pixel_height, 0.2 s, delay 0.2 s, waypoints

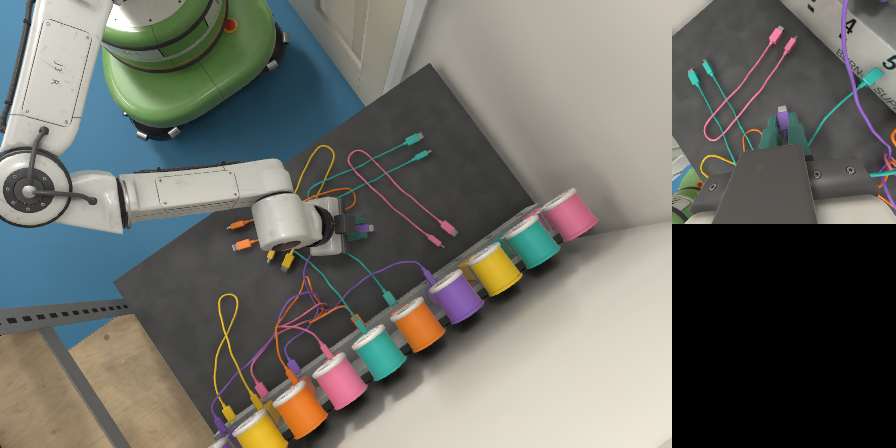R 44 1065 96, 56 83 5, 8 0 -100, 15. Base. Camera 1124, 0 100 10, 100 0 0

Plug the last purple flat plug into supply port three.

R385232079499536500485 B500500500
